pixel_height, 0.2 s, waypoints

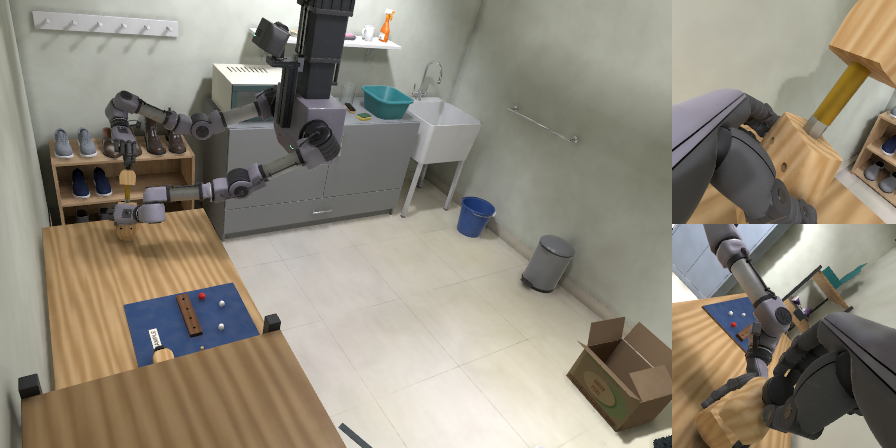R -647 909 1623, 8 91 -41, 58 -38 -72, 29, tips 15 23 124, 22 67 125, 5 67 125, -11 40 66, -27 38 60. L -632 1091 1540, -23 69 69, 97 15 18, 75, tips 16 -1 124, 25 -91 126, 5 -91 125, -15 -92 121, -34 -75 112. Base. Camera 1200, 10 54 84, 98 -18 0

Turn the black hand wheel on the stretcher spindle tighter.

R127162290503530487485t500508498i500497498m500497498r500500499l500500499 L126213109500500500485t500464496i499519499m500507500r500502500l502510500
